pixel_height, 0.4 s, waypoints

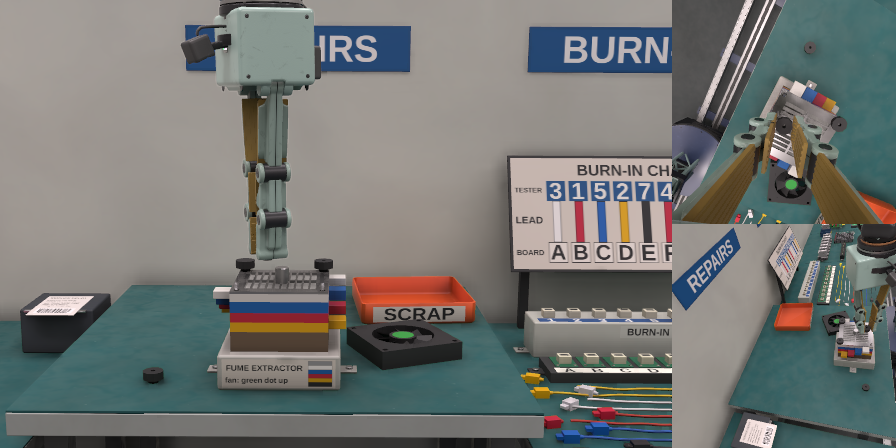R -75 167 909, 2 100 -1, -34 1 94, 22. Base. Camera 334, 0 17 99, 100 0 0

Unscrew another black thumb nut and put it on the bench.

R172235159501518502497 B500500500
